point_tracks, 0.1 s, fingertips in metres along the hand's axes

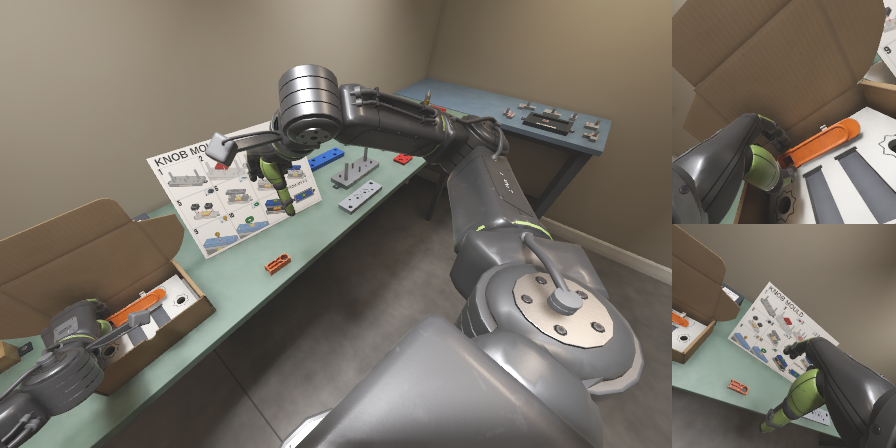R -118 -61 468, -6 64 77, -64 -61 46, 96, tips 15 -12 123, 23 106 124, 6 106 125, -10 40 66, -21 39 59. L -494 212 543, -28 40 88, 68 73 -12, 29, tips 15 -25 124, 23 -69 124, 6 -70 124, -10 -40 60, -22 -40 55. Base. Head -40 46. Camera 1424, 0 -69 -72
0: (260.7, 130.9, 0.376)
1: (288.8, 208.4, 0.442)
2: (255.9, 173.8, 0.495)
3 thumb: (0.015, -0.012, 0.123)
4 index: (0.023, 0.106, 0.124)
5 middle: (0.006, 0.106, 0.125)
6 ring: (-0.010, 0.040, 0.066)
7 little: (-0.021, 0.039, 0.059)
10: (69.9, 317.5, 0.438)
11: (112.5, 330.1, 0.540)
12: (99.4, 312.6, 0.545)
13 thumb: (0.015, -0.025, 0.124)
14 index: (0.023, -0.069, 0.124)
15 middle: (0.006, -0.070, 0.124)
16 ring: (-0.010, -0.040, 0.060)
17 little: (-0.022, -0.040, 0.055)
base: (0.000, 0.000, 0.000)
head: (-0.697, 0.803)

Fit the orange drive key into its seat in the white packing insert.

0: (260.2, 131.4, 0.376)
1: (288.4, 208.8, 0.442)
2: (255.4, 174.1, 0.495)
3 thumb: (0.015, -0.010, 0.124)
4 index: (0.023, 0.102, 0.125)
5 middle: (0.006, 0.103, 0.125)
10: (69.6, 317.3, 0.437)
11: (112.7, 330.4, 0.539)
12: (98.9, 311.8, 0.545)
13 thumb: (0.015, -0.023, 0.124)
14 index: (0.023, -0.070, 0.124)
15 middle: (0.006, -0.071, 0.124)
16 ring: (-0.010, -0.040, 0.062)
17 little: (-0.022, -0.040, 0.056)
